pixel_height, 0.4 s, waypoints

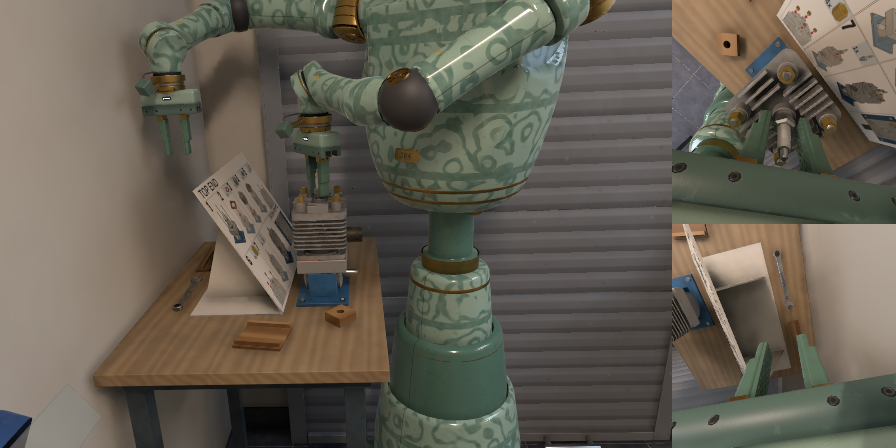R -346 164 1082, 0 100 0, -100 0 2, 30. L -48 253 1031, 0 100 0, -56 0 83, 29. Base. Camera 485, -1 31 95, 100 4 0

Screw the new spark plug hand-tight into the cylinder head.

R177148321 L318188232501396500500 B500500500
